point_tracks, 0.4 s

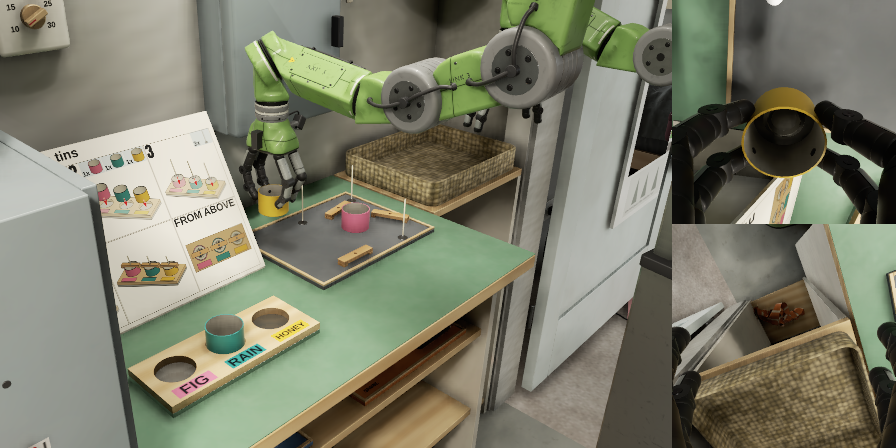R 343 -216 1375, -1 89 45, -91 18 -38, 126, tips 18 -74 147, 18 74 147, -18 74 147, -18 -74 147. L -117 -55 1255, -2 89 45, 81 28 -52, 40, tips 19 28 146, 18 -28 146, -18 -29 146, -18 29 146. Base. Camera 624, 1 -89 -45
0: (509.9, 59.3, 1.321)
1: (530.8, 113.9, 1.402)
2: (472.7, 122.2, 1.347)
3: (0.018, -0.074, 0.147)
4: (0.018, 0.074, 0.147)
5: (-0.018, 0.074, 0.147)
6: (-0.018, -0.074, 0.147)
10: (271.3, 132.3, 1.201)
11: (284.7, 197.6, 1.239)
12: (260.4, 189.3, 1.270)
13: (0.019, 0.028, 0.146)
14: (0.018, -0.028, 0.146)
15: (-0.018, -0.029, 0.146)
16: (-0.018, 0.029, 0.146)
base: (0.000, 0.000, 0.000)

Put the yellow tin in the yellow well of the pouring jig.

0: (510.1, 59.3, 1.320)
1: (530.9, 113.9, 1.402)
2: (472.8, 122.2, 1.347)
10: (280.5, 129.5, 1.114)
11: (291.9, 198.8, 1.155)
12: (271.9, 192.3, 1.179)
13: (0.018, 0.020, 0.144)
14: (0.018, -0.016, 0.143)
15: (-0.018, -0.015, 0.143)
16: (-0.018, 0.016, 0.143)
